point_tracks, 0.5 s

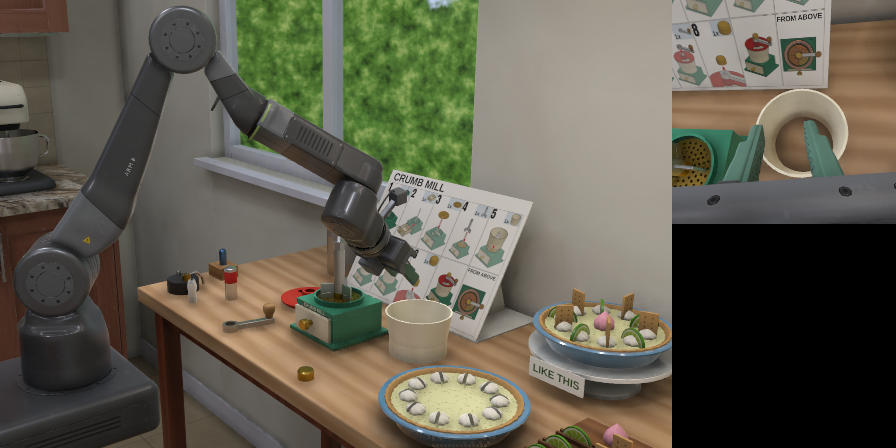R 124 91 1461, 46 50 73, 71 28 -64, 36. Base. Camera 1500, 0 -96 -26
0: (374.3, 241.0, 1.373)
1: (390.4, 267.5, 1.479)
2: (413.7, 277.2, 1.443)
base: (0.000, 0.000, 0.000)

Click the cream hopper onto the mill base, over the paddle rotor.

0: (409.4, 259.2, 1.358)
1: (428.9, 284.8, 1.460)
2: (450.4, 297.2, 1.419)
